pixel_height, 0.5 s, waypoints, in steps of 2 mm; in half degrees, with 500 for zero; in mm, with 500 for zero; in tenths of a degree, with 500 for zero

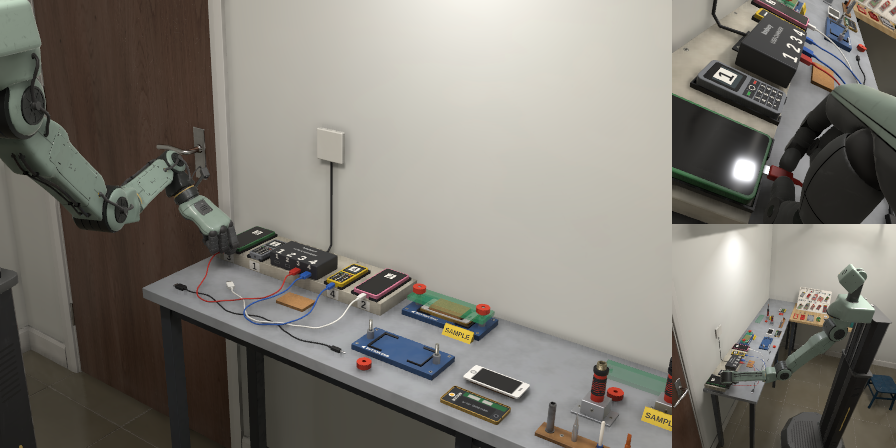R -286 896 1962, 14 98 12, 73 -2 -69, 1, tips 23 41 128, 25 68 131, 8 54 75, -13 52 67. Base. Camera 1728, 0 38 92, 100 0 0

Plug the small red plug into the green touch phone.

R223252416496503504499t501507497i501492496m500500501r500500501 B500500500
